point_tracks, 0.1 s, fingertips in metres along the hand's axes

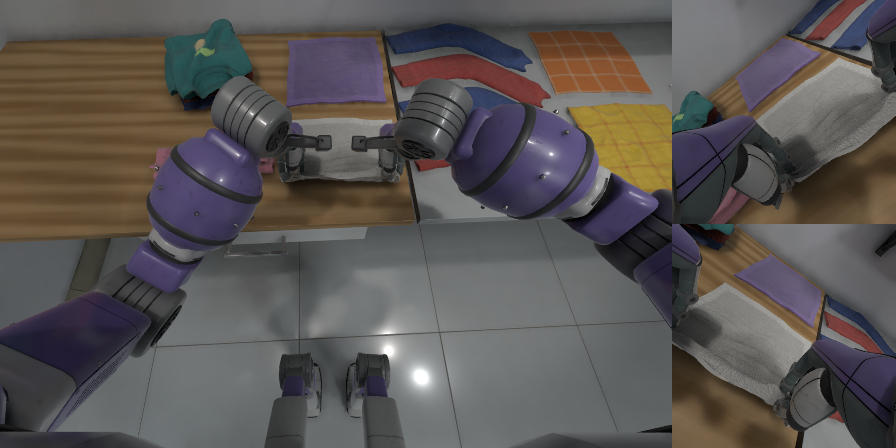R 97 -100 536, 0 54 84, 2 -84 54, 0, tips 17 44 122, 20 60 126, 3 58 125, -13 52 122. L -80 -103 539, 0 55 84, -2 84 -55, 0, tips 17 -45 122, 24 -59 126, 4 -56 125, -13 -52 122. Base. Head 0 66. Camera 1263, 0 -41 -91
0: (396.2, 119.2, 0.436)
1: (385.0, 175.8, 0.531)
2: (384.2, 168.2, 0.542)
3 thumb: (0.017, 0.044, 0.122)
4 index: (0.020, 0.060, 0.126)
5 middle: (0.003, 0.058, 0.125)
6 ring: (-0.013, 0.052, 0.122)
10: (285.4, 117.9, 0.438)
11: (293.9, 174.6, 0.533)
12: (294.9, 167.1, 0.544)
13 thumb: (0.017, -0.045, 0.122)
14 index: (0.024, -0.059, 0.126)
15 middle: (0.004, -0.056, 0.125)
16 ring: (-0.013, -0.052, 0.122)
base: (0.000, 0.000, 0.000)
head: (0.001, 1.150)

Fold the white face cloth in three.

0: (395.4, 110.8, 0.445)
1: (384.7, 171.2, 0.534)
2: (383.7, 164.5, 0.546)
3 thumb: (0.019, 0.066, 0.110)
4 index: (0.020, 0.041, 0.118)
5 middle: (0.004, 0.049, 0.121)
10: (286.9, 109.6, 0.447)
11: (294.5, 170.2, 0.535)
12: (295.6, 163.5, 0.547)
13 thumb: (0.019, -0.067, 0.110)
14 index: (0.020, -0.041, 0.118)
15 middle: (0.004, -0.049, 0.121)
